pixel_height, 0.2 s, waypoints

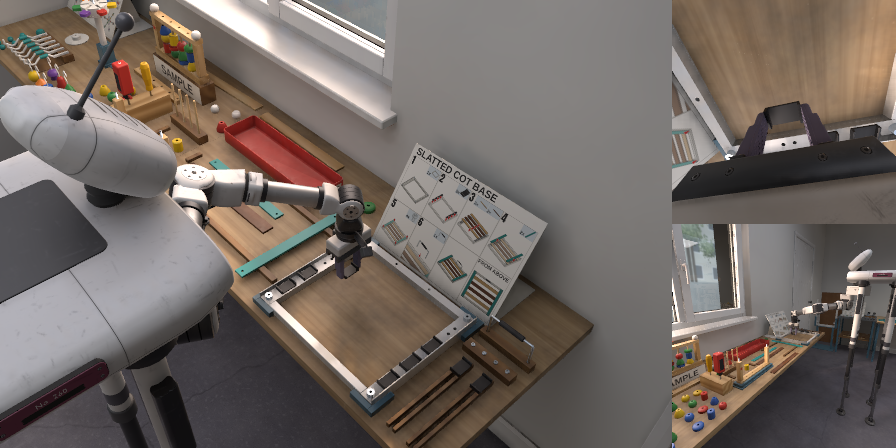R 36 1236 1166, 1 100 0, -75 1 -66, 46. Base. Camera 1310, 0 68 73, 100 0 0

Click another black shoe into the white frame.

R336255075500500500490 B500500500
